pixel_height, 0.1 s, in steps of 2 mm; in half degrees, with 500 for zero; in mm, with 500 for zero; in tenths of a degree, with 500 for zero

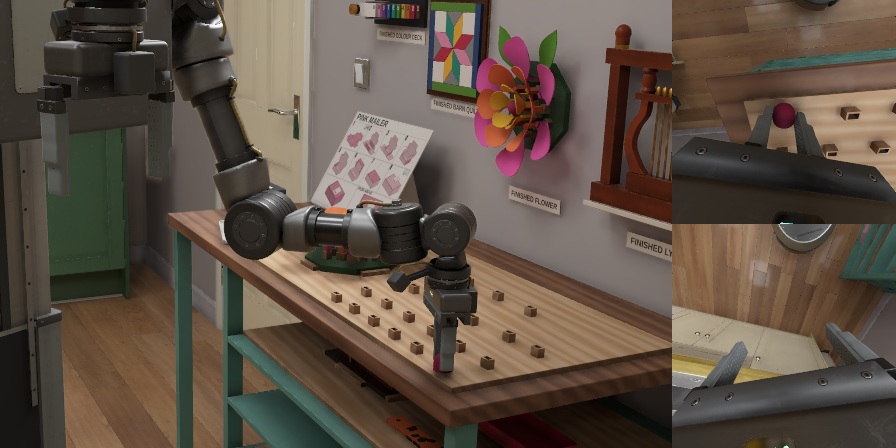R -206 172 907, 0 100 0, 59 0 81, 110. L 182 557 1450, 0 100 0, -15 0 99, 30. Base. Camera 1432, 1 23 97, 100 -2 0

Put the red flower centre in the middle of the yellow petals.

R111172630 L441343447500500495494
